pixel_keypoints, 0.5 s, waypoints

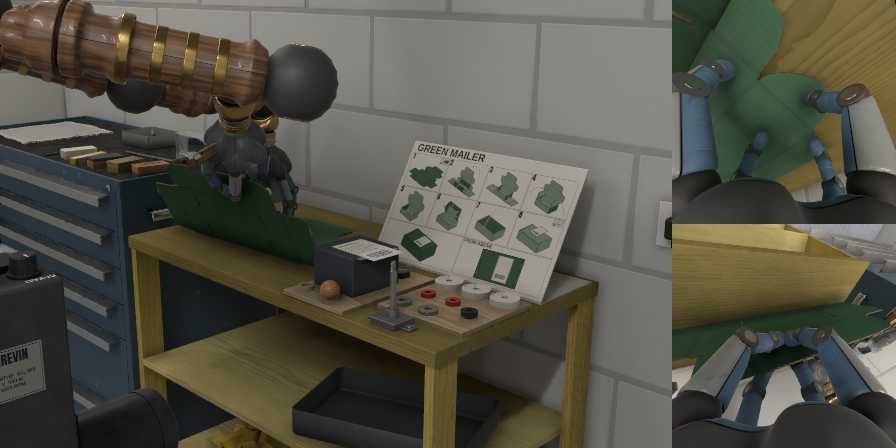R -206 -68 1832, -8 68 73, -7 -73 68, 1, tips 0 -10 177, 12 0 175, -1 11 178, -11 2 176. L -167 -10 2102, 0 96 27, -73 -18 66, 77, tips 0 46 179, 97 0 179, -1 -51 178, -75 0 179. Base. Camera 573, 0 -96 -27

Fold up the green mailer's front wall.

R446355547431430532431425531t498526481i477503484m499459465r534498473 L427421500417491497440500502t500497501i501499498m503504502r502500501 B500500500
